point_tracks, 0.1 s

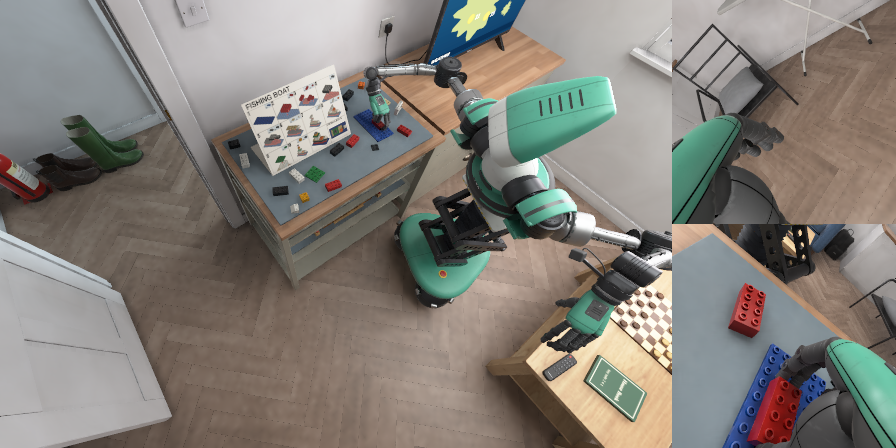R 204 -478 1410, -6 47 88, 56 75 -36, 57, tips 15 9 124, 23 81 125, 6 81 124, -10 43 56, -22 42 51. L 572 256 786, -4 47 88, 58 -71 40, 96, tips 15 12 123, 21 -106 124, 4 -106 125, -13 -107 122, -28 -104 102. Base. Camera 1054, 4 -46 -88
0: (383.6, 100.2, 1.304)
1: (373.4, 116.3, 1.424)
2: (383.4, 126.6, 1.396)
3: (0.015, 0.009, 0.124)
4: (0.023, 0.081, 0.125)
5: (0.006, 0.081, 0.124)
6: (-0.010, 0.043, 0.056)
7: (-0.022, 0.042, 0.051)
10: (589.0, 310.9, 0.680)
11: (558.9, 302.5, 0.810)
12: (546.4, 339.7, 0.763)
13: (0.015, 0.012, 0.123)
14: (0.021, -0.106, 0.124)
15: (0.004, -0.106, 0.125)
16: (-0.013, -0.107, 0.122)
17: (-0.028, -0.104, 0.102)
base: (0.000, 0.000, 0.000)

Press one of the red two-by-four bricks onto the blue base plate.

0: (382.9, 102.7, 1.318)
1: (374.1, 119.5, 1.435)
2: (382.1, 127.7, 1.412)
3: (0.019, 0.052, 0.114)
4: (0.022, 0.061, 0.122)
5: (0.006, 0.062, 0.120)
7: (-0.021, 0.041, 0.051)
10: (588.3, 310.2, 0.680)
11: (558.4, 301.9, 0.810)
12: (545.8, 339.1, 0.763)
